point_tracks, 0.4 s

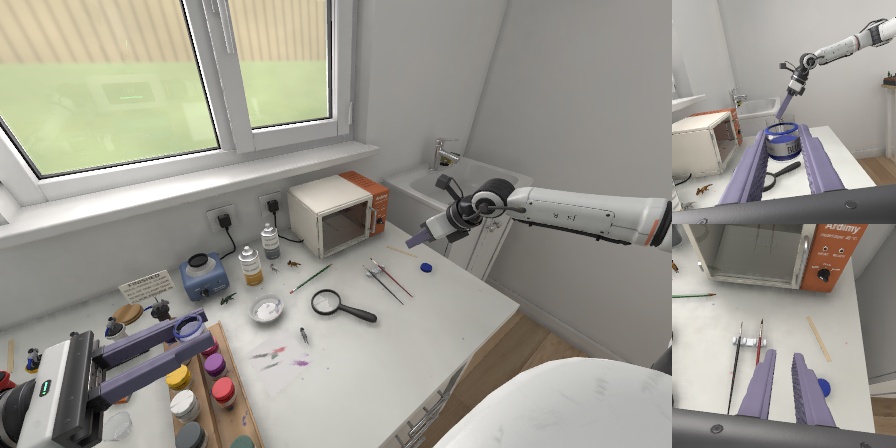R 221 50 701, -31 38 87, 86 -29 43, 20. L -197 153 361, 82 -32 48, 57 46 -68, 36. Base. Head -35 34. Camera 580, 0 -83 -56
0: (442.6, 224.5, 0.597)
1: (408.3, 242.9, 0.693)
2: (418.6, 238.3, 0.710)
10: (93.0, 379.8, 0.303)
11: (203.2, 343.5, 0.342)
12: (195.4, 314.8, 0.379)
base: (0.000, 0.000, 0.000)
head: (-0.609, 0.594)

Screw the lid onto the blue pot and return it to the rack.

0: (442.5, 211.3, 0.659)
1: (418.5, 245.9, 0.725)
2: (434.1, 237.6, 0.758)
10: (93.3, 379.1, 0.304)
11: (200.8, 333.3, 0.354)
12: (198.0, 323.0, 0.368)
